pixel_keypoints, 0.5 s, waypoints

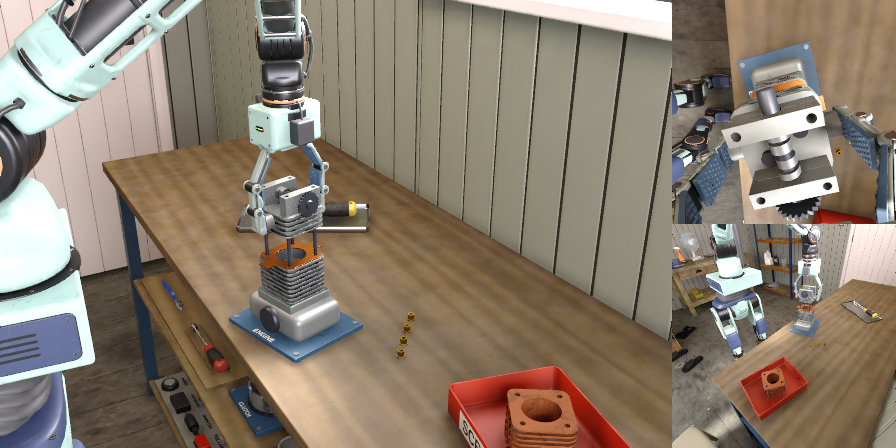R -74 -15 1194, 2 91 41, 73 -29 61, 107. Base. Camera 680, -3 -91 -41

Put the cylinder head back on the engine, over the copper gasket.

R450410513424532515480499509
